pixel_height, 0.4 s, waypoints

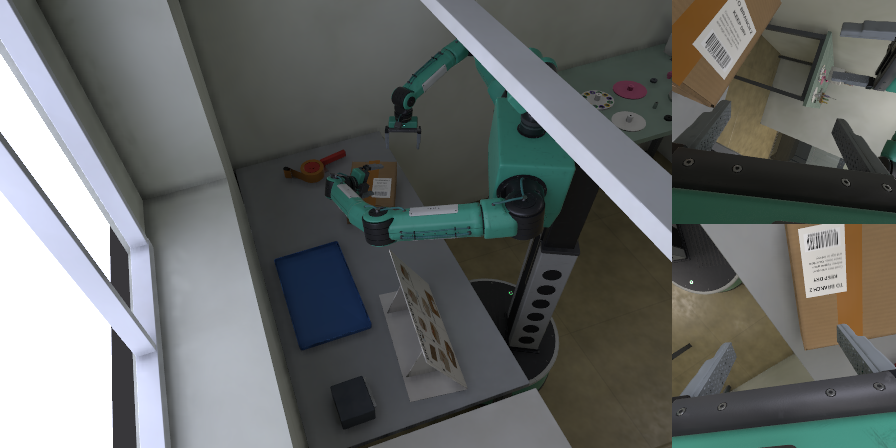R 155 1358 1590, -2 99 -13, -99 0 12, 110. L 35 1377 1420, 71 42 57, 33 -91 26, 110. Base. Camera 1635, -6 75 66, 100 8 0

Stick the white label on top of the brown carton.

done
